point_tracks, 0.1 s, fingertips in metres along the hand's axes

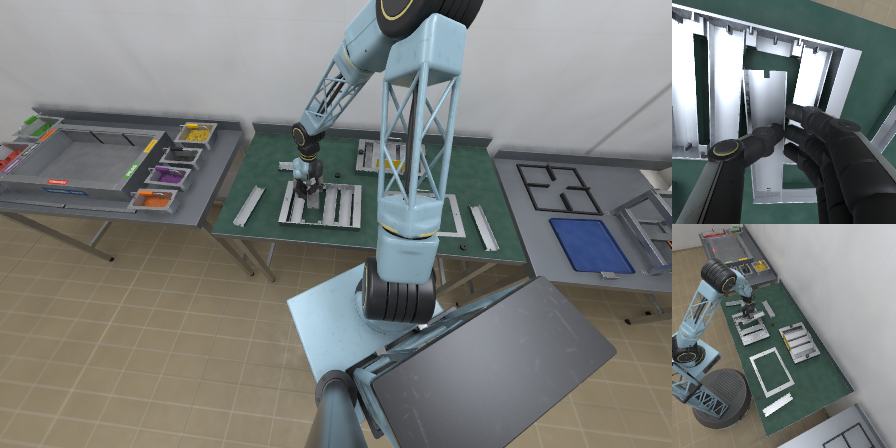R -121 -143 954, -12 56 82, -99 -3 -12, 0, tips 0 -11 175, 30 9 178, 0 10 177, -30 10 177. Base. Camera 837, 0 -51 -86
0: (306.9, 168.1, 0.855)
1: (308.9, 189.5, 0.955)
2: (304.2, 189.3, 0.953)
3 thumb: (0.000, -0.011, 0.175)
4 index: (0.030, 0.009, 0.178)
5 middle: (0.000, 0.010, 0.177)
6 ring: (-0.030, 0.010, 0.177)
base: (0.000, 0.000, 0.000)

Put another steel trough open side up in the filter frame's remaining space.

0: (307.1, 175.1, 0.840)
1: (308.7, 196.2, 0.939)
2: (303.9, 195.5, 0.938)
3 thumb: (0.000, -0.003, 0.171)
4 index: (0.030, 0.004, 0.176)
5 middle: (0.000, 0.005, 0.176)
6 ring: (-0.030, 0.006, 0.176)
